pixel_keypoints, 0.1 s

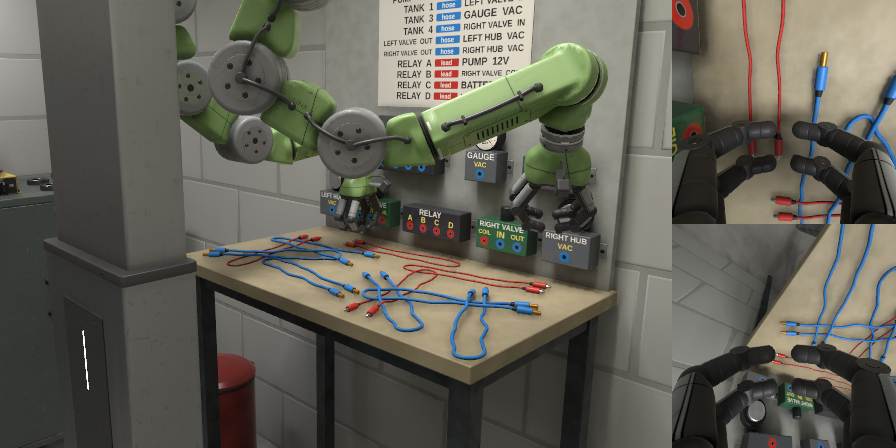R 336 3 1002, 7 81 59, -98 -4 18, 13, tips 18 -15 130, 18 14 130, -18 15 130, -18 -14 130. L 57 20 1544, 3 97 25, -63 21 -75, 13, tips 18 15 131, 18 -15 130, -18 -15 130, -18 14 130. Base. Camera 395, 0 -98 -21

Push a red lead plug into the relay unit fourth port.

R719404499721502499696501499t500500500i500501500m500500500r500499500 L523444504520518505528512505i500500500m500500500r500500500 B500500500
